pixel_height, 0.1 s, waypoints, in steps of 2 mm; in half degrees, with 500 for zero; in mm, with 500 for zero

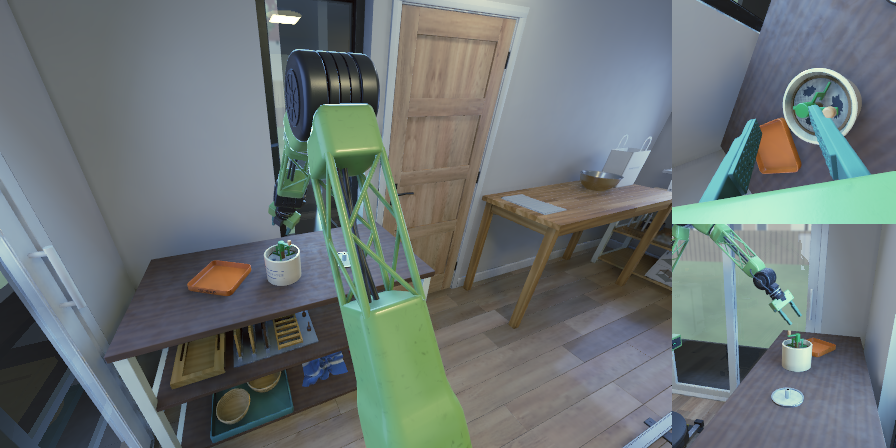R -221 469 920, -28 78 55, 82 49 -29, 57. Camera 1578, 0 44 90, 100 0 0

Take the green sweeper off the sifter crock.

R281229550501474483495
